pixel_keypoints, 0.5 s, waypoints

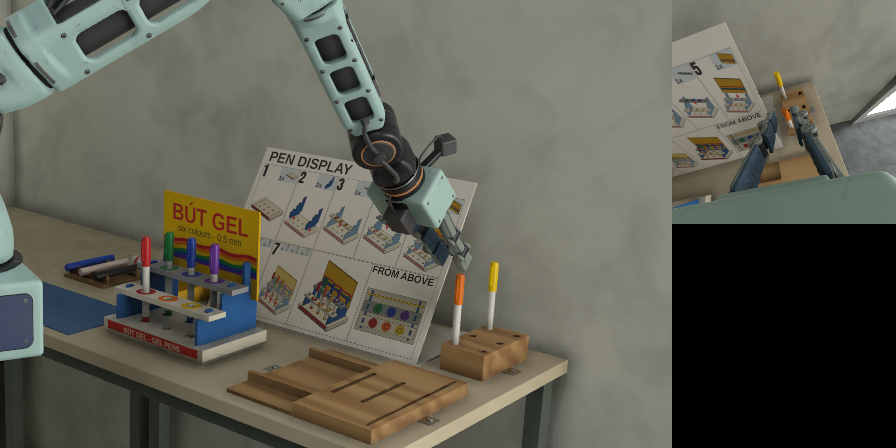R 165 44 1606, 42 56 72, 78 18 -60, 27. Base. Camera 567, 5 -97 -23

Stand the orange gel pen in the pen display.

R592527526607587525634598525 B500500500
